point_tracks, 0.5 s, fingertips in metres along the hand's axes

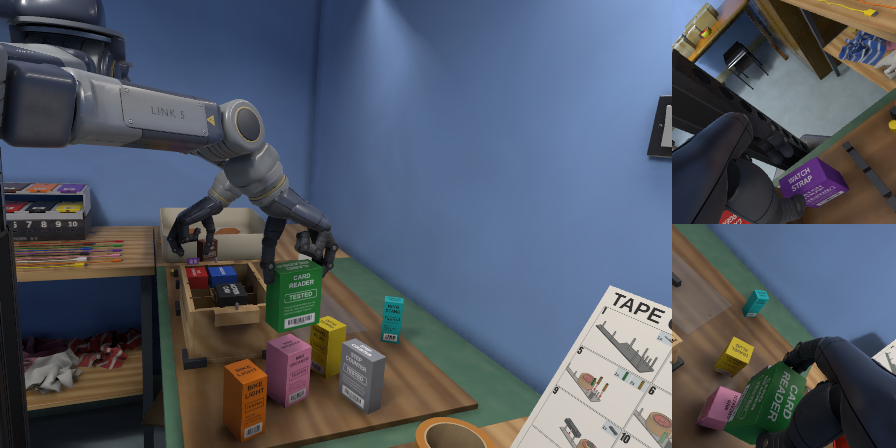R -62 72 688, -6 97 23, 82 -8 56, 69, tips 15 4 125, 24 88 125, 6 88 125, -10 41 57, -21 41 52. L -348 63 1100, -7 97 22, 95 0 31, 42, tips 15 -18 125, 24 -75 126, 7 -76 125, -10 -40 67, -22 -39 60. Base. Camera 462, 8 -97 -22
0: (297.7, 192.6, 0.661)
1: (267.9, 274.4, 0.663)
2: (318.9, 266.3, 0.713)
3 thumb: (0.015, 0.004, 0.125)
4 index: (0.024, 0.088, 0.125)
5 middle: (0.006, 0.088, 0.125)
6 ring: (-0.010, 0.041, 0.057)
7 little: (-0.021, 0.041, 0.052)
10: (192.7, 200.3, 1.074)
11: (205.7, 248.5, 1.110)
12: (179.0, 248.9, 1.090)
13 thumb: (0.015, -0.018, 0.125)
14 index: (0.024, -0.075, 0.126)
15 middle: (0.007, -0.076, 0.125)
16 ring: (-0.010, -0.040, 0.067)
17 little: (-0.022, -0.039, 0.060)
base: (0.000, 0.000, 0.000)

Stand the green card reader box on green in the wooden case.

0: (259.1, 180.0, 0.738)
1: (245.4, 255.5, 0.738)
2: (268.2, 242.9, 0.805)
3 thumb: (0.016, 0.016, 0.125)
4 index: (0.023, 0.082, 0.125)
5 middle: (0.006, 0.082, 0.125)
6 ring: (-0.010, 0.042, 0.056)
7 little: (-0.021, 0.041, 0.051)
10: (192.8, 200.3, 1.074)
11: (205.6, 248.5, 1.110)
12: (179.2, 248.9, 1.090)
14 index: (0.024, -0.074, 0.125)
16 ring: (-0.010, -0.039, 0.066)
17 little: (-0.021, -0.039, 0.060)
